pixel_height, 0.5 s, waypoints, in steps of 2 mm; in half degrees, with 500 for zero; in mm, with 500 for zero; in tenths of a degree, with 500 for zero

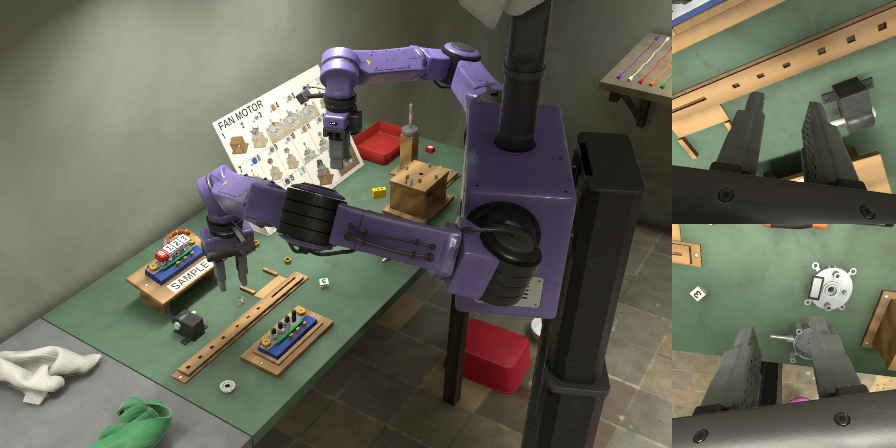R -1 858 1554, -1 100 -1, 27 1 96, 40. L -217 971 1262, 1 100 0, -93 1 -38, 32. Base. Camera 1916, -1 55 83, 100 1 0

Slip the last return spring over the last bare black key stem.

R370123530500574499500 L237285434500554500500 B500500500
